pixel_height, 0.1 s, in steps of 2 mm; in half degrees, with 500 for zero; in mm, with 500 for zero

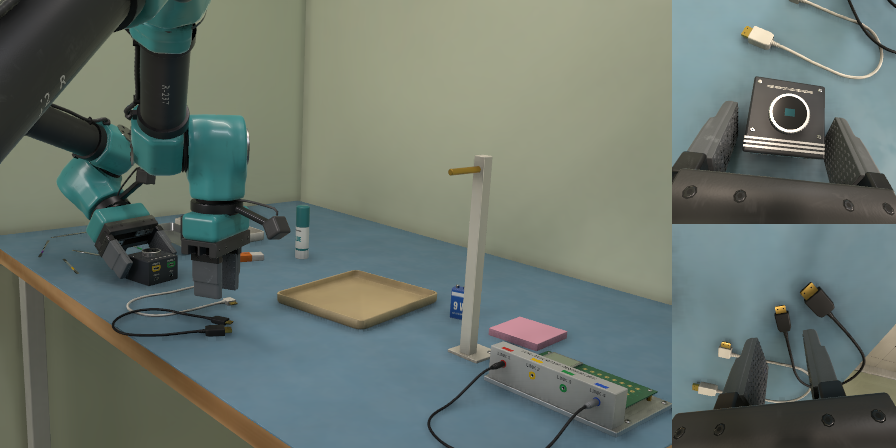R -151 318 1011, 0 100 -1, -36 0 -93, 35. L -297 345 1212, 63 59 -50, -63 1 -78, 78. Camera 1173, 1 22 98, 100 -4 0

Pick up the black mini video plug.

R214284427500502500500 L145260414498500498500
